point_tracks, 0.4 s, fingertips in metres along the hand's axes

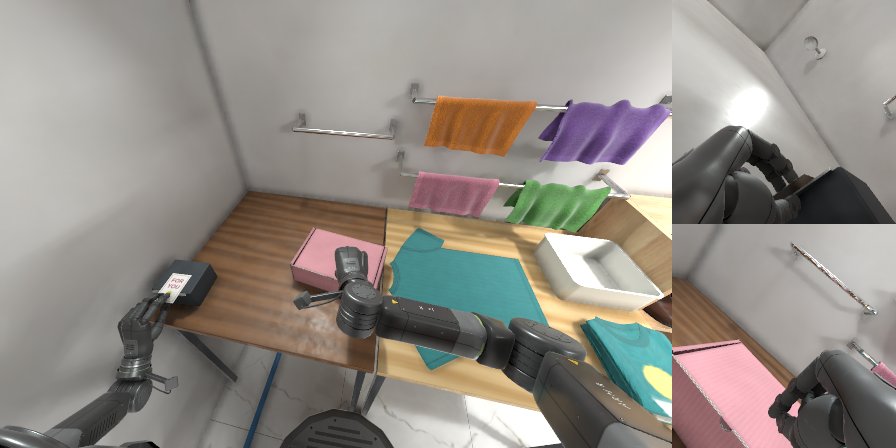R 17 119 623, -2 35 94, -4 -93 35, 0, tips 10 46 122, 21 49 125, 6 44 69, -10 41 61, -22 40 55. L -473 210 644, 7 -65 75, -1 76 65, 8, tips 15 -35 124, 24 -59 125, 6 -58 125, -10 -40 66, -22 -39 60. Base. Head 8 42. Camera 1427, 0 -73 -68
0: (343.8, 258.0, 0.511)
1: (341.6, 271.3, 0.619)
2: (341.2, 263.8, 0.627)
3 thumb: (0.010, 0.046, 0.122)
4 index: (0.021, 0.049, 0.125)
5 middle: (0.006, 0.044, 0.069)
6 ring: (-0.010, 0.041, 0.061)
7 little: (-0.022, 0.040, 0.055)
10: (132.2, 344.5, 0.554)
11: (166.1, 301.7, 0.653)
12: (161.3, 296.3, 0.635)
13 thumb: (0.015, -0.035, 0.124)
14 index: (0.024, -0.059, 0.125)
15 middle: (0.006, -0.058, 0.125)
16 ring: (-0.010, -0.040, 0.066)
17 little: (-0.022, -0.039, 0.060)
base: (0.000, 0.000, 0.000)
head: (0.140, 0.735)

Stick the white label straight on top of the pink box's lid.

0: (343.8, 258.0, 0.511)
1: (341.6, 271.4, 0.619)
2: (341.2, 263.8, 0.626)
3 thumb: (0.012, 0.046, 0.122)
4 index: (0.021, 0.048, 0.125)
7 little: (-0.021, 0.040, 0.055)
10: (132.2, 344.5, 0.554)
11: (165.5, 301.0, 0.651)
12: (162.0, 297.0, 0.638)
13 thumb: (0.015, -0.042, 0.124)
14 index: (0.024, -0.051, 0.125)
15 middle: (0.006, -0.053, 0.125)
17 little: (-0.021, -0.039, 0.060)
